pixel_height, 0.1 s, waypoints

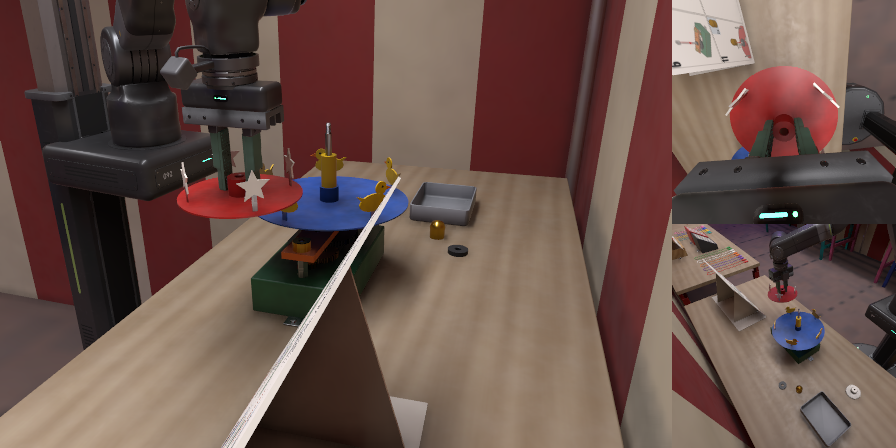R -122 211 665, 1 100 3, -93 0 36, 28. Base. Camera 426, 0 38 93, 100 1 0

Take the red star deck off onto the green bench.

R205232164497492501490 B500501500
